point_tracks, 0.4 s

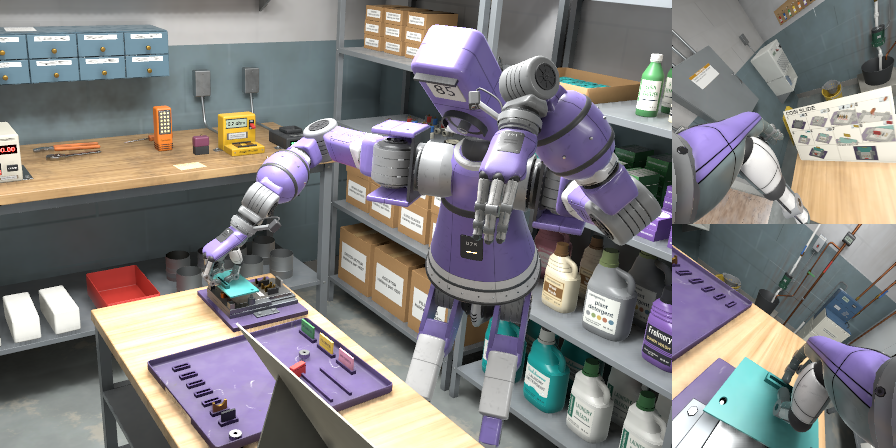R -272 145 1769, -7 94 34, -85 12 -51, 1, tips 18 34 106, 19 56 107, 7 45 63, -10 42 57. L 233 -5 1126, -4 94 35, 39 -31 87, 96, tips 15 12 123, 21 -106 124, 4 -106 125, -13 -107 122. Base. Camera 834, 4 -94 -35
0: (220.9, 237.0, 1.728)
1: (224.3, 283.5, 1.774)
2: (216.0, 285.0, 1.763)
3: (0.018, 0.034, 0.106)
4: (0.019, 0.056, 0.107)
5: (0.007, 0.045, 0.063)
6: (-0.010, 0.042, 0.057)
10: (498.9, 142.3, 1.084)
11: (497.0, 208.5, 1.177)
12: (481.0, 231.9, 1.076)
13: (0.015, 0.012, 0.123)
14: (0.021, -0.106, 0.124)
15: (0.004, -0.106, 0.125)
16: (-0.013, -0.107, 0.122)
base: (0.000, 0.000, 0.000)

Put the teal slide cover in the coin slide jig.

0: (220.8, 241.7, 1.732)
1: (224.0, 288.0, 1.778)
2: (216.1, 289.4, 1.768)
3: (0.019, 0.043, 0.102)
4: (0.021, 0.047, 0.102)
6: (-0.010, 0.042, 0.056)
10: (498.8, 142.2, 1.084)
11: (496.8, 208.4, 1.177)
12: (480.8, 231.9, 1.076)
